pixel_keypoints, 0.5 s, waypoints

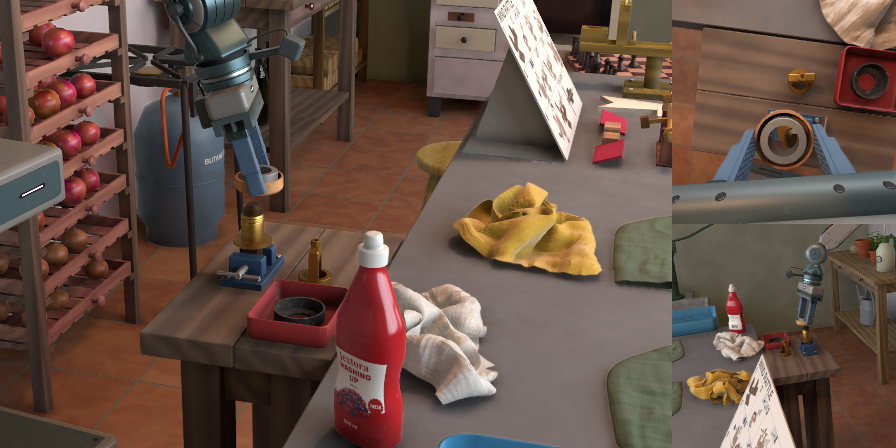R -94 -58 1367, 27 90 33, -5 35 -93, 57. Camera 565, 2 -93 -36

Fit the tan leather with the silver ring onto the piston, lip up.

R386313497420438494410467498
